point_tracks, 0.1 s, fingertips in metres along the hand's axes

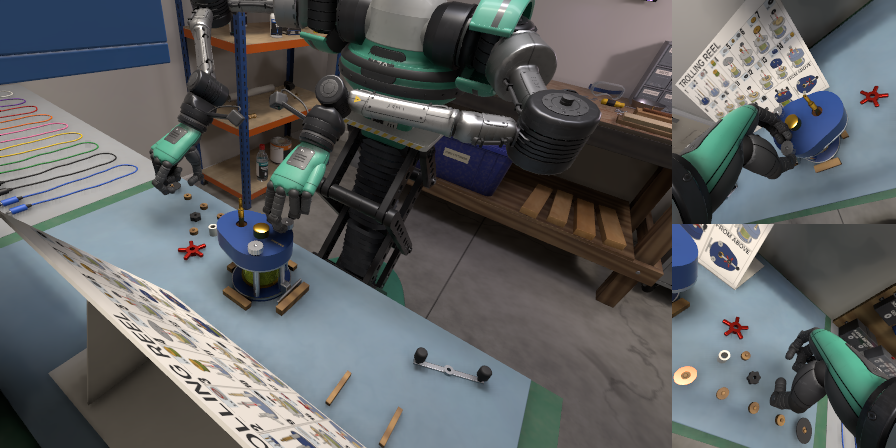R -336 -74 743, -13 79 60, -56 44 -70, 19, tips 17 24 106, 17 71 107, 7 43 74, -10 40 66, -21 39 59. L -89 -10 608, -13 80 59, 47 -48 74, 23, tips 15 -27 124, 24 -64 125, 6 -66 125, -9 -40 58, -22 -40 52. Base. Camera 525, 12 -79 -60
0: (172.5, 137.5, 0.671)
1: (188.6, 186.0, 0.756)
2: (173.1, 192.5, 0.729)
3 thumb: (0.017, 0.024, 0.106)
4 index: (0.017, 0.071, 0.107)
5 middle: (0.007, 0.043, 0.074)
6 ring: (-0.010, 0.040, 0.066)
7 little: (-0.021, 0.039, 0.059)
10: (288.2, 156.3, 0.537)
11: (291.7, 212.1, 0.624)
12: (277.9, 223.2, 0.592)
13 thumb: (0.015, -0.027, 0.124)
14 index: (0.024, -0.064, 0.125)
15 middle: (0.006, -0.066, 0.125)
16 ring: (-0.009, -0.040, 0.058)
17 little: (-0.022, -0.040, 0.052)
base: (0.000, 0.000, 0.000)

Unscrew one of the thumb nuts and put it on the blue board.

0: (172.3, 137.6, 0.671)
1: (188.5, 186.1, 0.756)
2: (173.0, 192.6, 0.729)
3 thumb: (0.017, 0.024, 0.107)
4 index: (0.017, 0.070, 0.108)
7 little: (-0.021, 0.039, 0.060)
10: (289.4, 156.7, 0.536)
11: (296.7, 214.8, 0.619)
12: (274.3, 220.5, 0.596)
14 index: (0.024, -0.066, 0.125)
17 little: (-0.021, -0.040, 0.053)
